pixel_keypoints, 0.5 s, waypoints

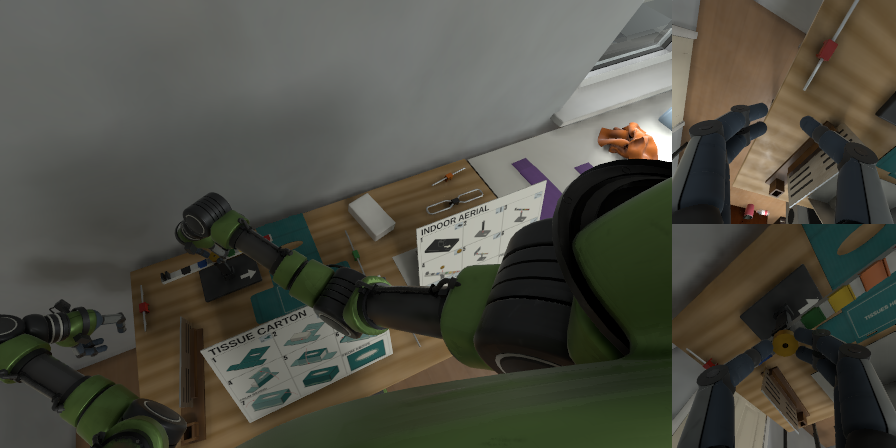R -339 85 845, 0 50 86, 99 11 -7, 23, tips 0 -21 145, 12 20 146, -12 20 146. L -573 286 777, 0 50 86, 72 -60 35, 36, tips 0 27 145, 12 -26 146, -12 -26 146. Base. Camera 1708, 0 -50 -86

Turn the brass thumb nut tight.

R360513497370554484384534511t500497500i500504500m500503500 L240651500286653502263680499t500500499i500500500m500500500 B500500500
